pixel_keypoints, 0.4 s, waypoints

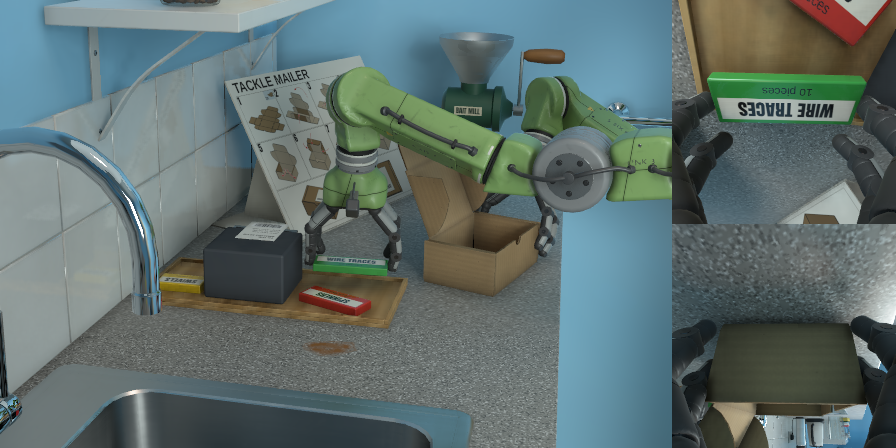R 281 22 1599, -34 92 -18, 83 21 -51, 104, tips 19 -60 147, 18 60 147, -18 63 146, -18 -62 146. L 26 45 1456, -2 86 50, -99 -7 7, 106, tips 18 63 146, 18 -60 146, -18 -52 147, -18 51 148. Base. Camera 532, 1 -95 -30

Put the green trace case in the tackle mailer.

R690418500634505501704530499i500500500m500467501r500532501 L530399490487499491560512493t500496501i500505501m500498500r500503499 B500500500
